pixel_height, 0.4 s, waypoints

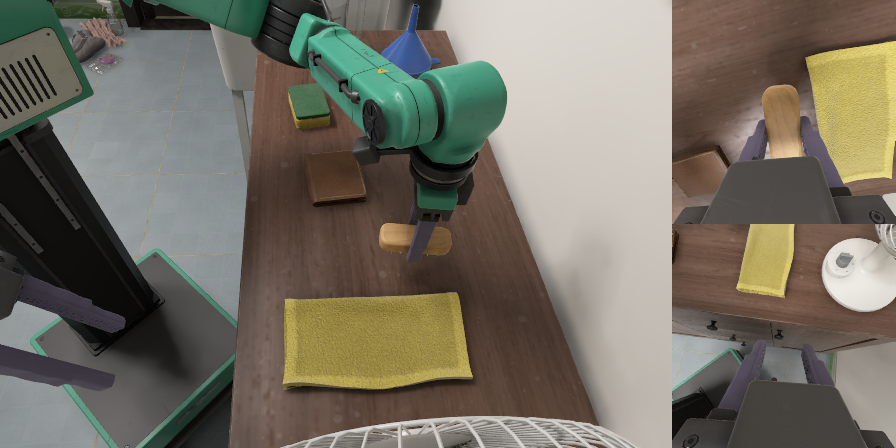R -191 388 141, 52 85 5, 11 -1 -99, 42. L 126 486 335, 0 100 1, -8 1 -100, 35. Camera 566, 3 80 59, 100 -4 0

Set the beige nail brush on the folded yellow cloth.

R101349178500500500500 L396302070499482500465
